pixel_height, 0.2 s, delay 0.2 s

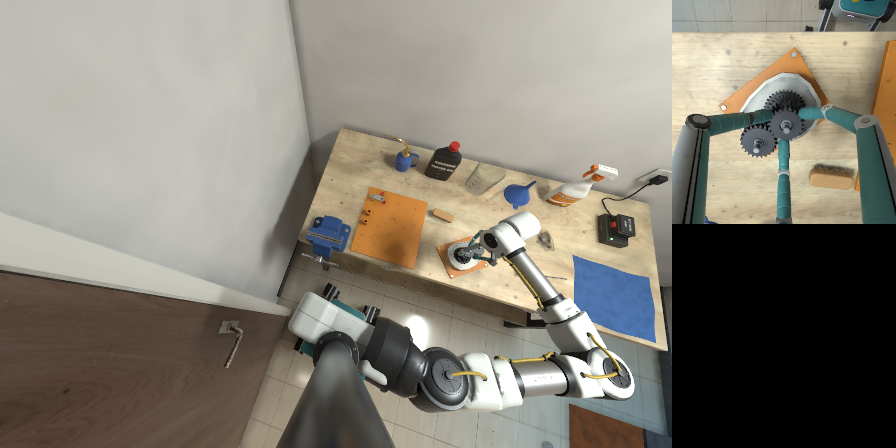R 521 994 265, -1 100 1, -67 -2 74, 40, tips 0 -23 199, 24 14 199, -24 14 199. Base. Camera 1095, -1 93 36, 100 1 0

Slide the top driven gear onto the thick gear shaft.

R468252097500500500485t500506500i490496498m510495498
